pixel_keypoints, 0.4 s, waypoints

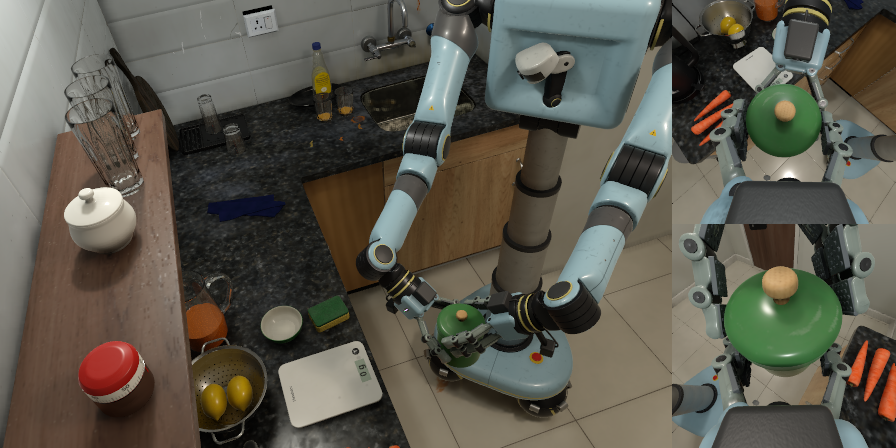R 245 233 1028, 72 70 -5, -61 59 -52, 82. L 236 195 992, -59 28 76, 46 -65 60, 87. Camera 1976, -10 -71 -69

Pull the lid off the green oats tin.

R578610499633649497609698502 L674631493629617491613676497
